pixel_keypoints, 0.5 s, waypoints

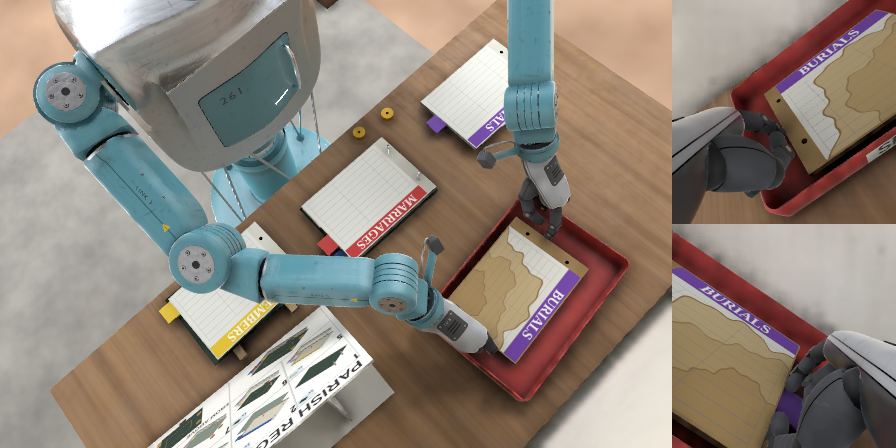R 221 180 852, 28 23 93, 72 59 -36, 13, tips 16 28 106, 17 68 107, 6 45 63. L 335 -29 893, -10 34 94, -76 -63 15, 0, tips 33 -78 94, 30 -110 121, 5 -40 64. Base. Camera 1711, -10 -33 -94

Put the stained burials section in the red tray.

R625651512624649508634660513t506508497i502489495m500500500 L721428513682466511691476511t500500501i509501500m500500500 B500500500
